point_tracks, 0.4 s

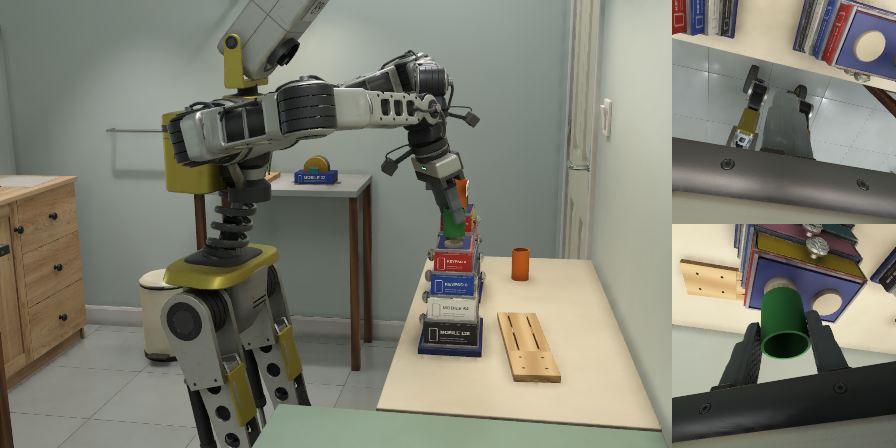R 221 -18 1502, 34 89 31, -32 -20 93, 40. L 197 -83 1648, 2 98 22, -19 22 -96, 0. Base. Camera 577, -2 -98 -22
0: (432.2, 155.5, 1.465)
1: (458.9, 216.4, 1.474)
2: (444.2, 210.4, 1.530)
10: (430.1, 125.2, 1.622)
11: (429.6, 183.9, 1.638)
12: (430.3, 182.3, 1.657)
base: (0.000, 0.000, 0.000)

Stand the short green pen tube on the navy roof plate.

0: (431.8, 160.4, 1.465)
1: (458.4, 221.0, 1.476)
2: (444.2, 214.9, 1.530)
10: (430.1, 125.2, 1.622)
11: (429.5, 184.0, 1.638)
12: (430.2, 182.3, 1.658)
